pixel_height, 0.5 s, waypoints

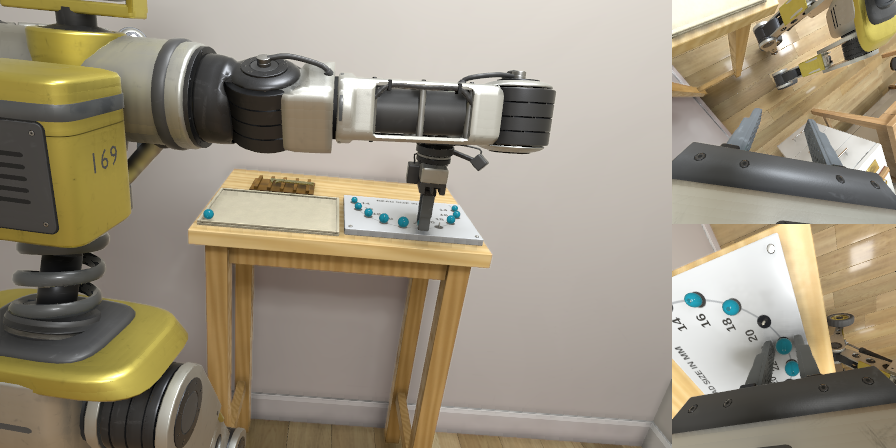R 202 333 867, 0 100 0, -9 0 -100, 29. L -410 253 952, 5 88 -47, -68 -32 -66, 60. Base. Camera 358, 3 38 93, 100 -9 0

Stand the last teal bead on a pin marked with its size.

R422217032500500500500 L123144105 B500500500
